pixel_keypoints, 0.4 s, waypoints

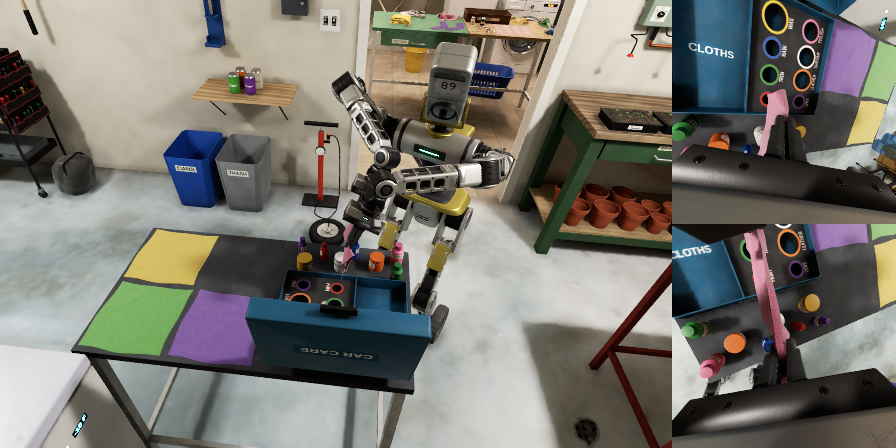R 66 -30 1295, -40 78 48, -91 -40 -10, 9. L 40 56 1182, -41 77 49, -91 -41 -11, 2. Base. Camera 1040, 4 -76 -65

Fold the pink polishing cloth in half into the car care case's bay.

R537436501523486500517482501 L531478500510526500515529499 B517500500
